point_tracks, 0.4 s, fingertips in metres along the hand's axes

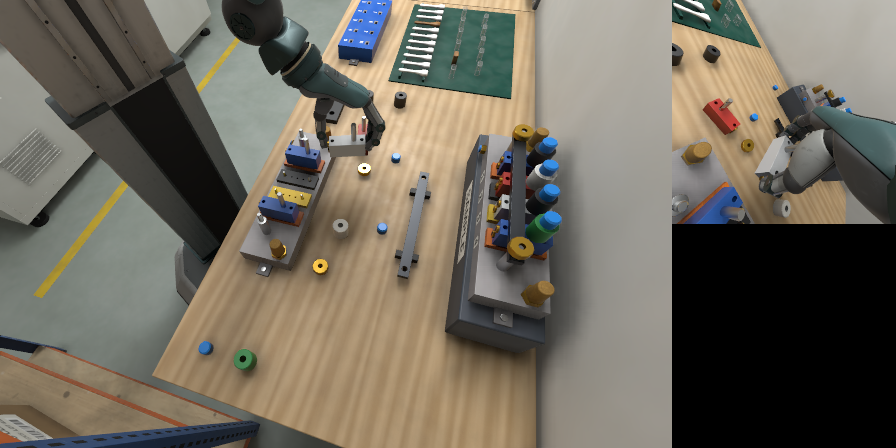R 19 -148 567, 5 66 75, 100 -2 -5, 62, tips 15 8 125, 21 85 125, 4 85 125. Base. Camera 524, -5 -50 -86
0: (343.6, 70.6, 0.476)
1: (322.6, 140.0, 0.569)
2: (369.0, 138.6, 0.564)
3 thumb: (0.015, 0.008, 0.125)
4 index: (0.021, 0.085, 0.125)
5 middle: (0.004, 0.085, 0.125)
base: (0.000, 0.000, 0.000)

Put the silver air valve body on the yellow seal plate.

0: (287.6, 98.8, 0.462)
1: (278.0, 162.3, 0.557)
2: (315.2, 167.6, 0.546)
3 thumb: (0.015, 0.021, 0.123)
4 index: (0.021, 0.076, 0.125)
5 middle: (0.004, 0.080, 0.125)
